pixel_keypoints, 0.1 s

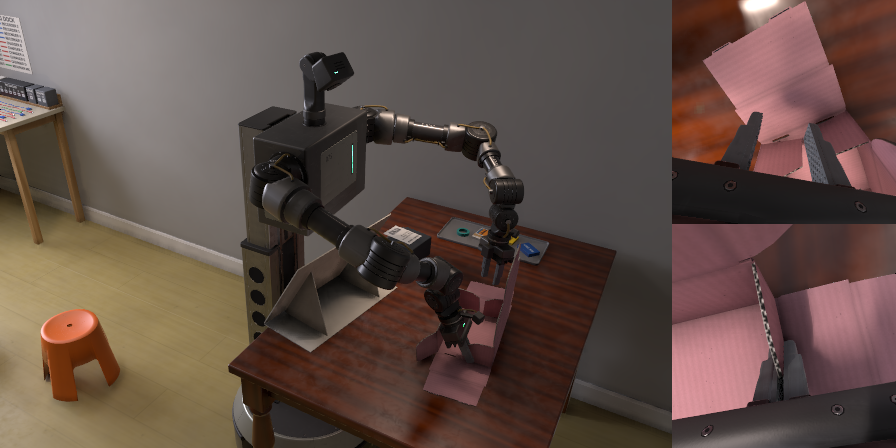R 373 370 1707, 42 87 27, -41 45 -79, 3. L 482 165 1914, -8 91 40, 45 39 -80, 45. Base. Camera 1184, 1 -87 -50

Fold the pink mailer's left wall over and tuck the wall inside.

R616647501633695504630704500 L661526509659585510648569511 B500500500
